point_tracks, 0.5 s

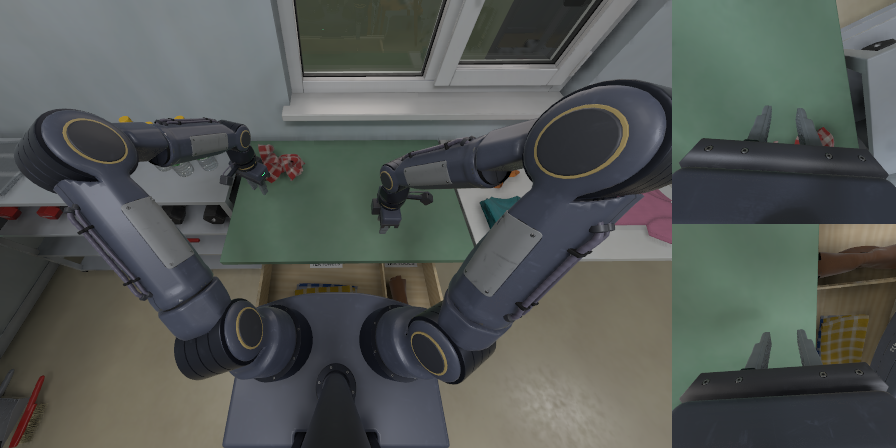R 142 0 690, 0 50 87, 0 87 -50, 36. L -264 -123 771, 0 46 89, -88 -42 22, 34. Base. Head 0 60. Camera 1481, 0 -50 -87
0: (389.3, 200.3, 0.586)
1: (380.3, 215.3, 0.704)
2: (382.1, 231.1, 0.676)
10: (245.9, 163.1, 0.664)
11: (252.1, 184.4, 0.777)
12: (264.7, 190.4, 0.765)
base: (0.000, 0.000, 0.000)
head: (0.000, 1.050)

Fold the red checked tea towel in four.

0: (389.3, 200.3, 0.586)
1: (380.3, 215.4, 0.704)
2: (382.1, 231.1, 0.676)
10: (251.7, 150.6, 0.714)
11: (255.3, 174.0, 0.822)
12: (269.6, 175.7, 0.819)
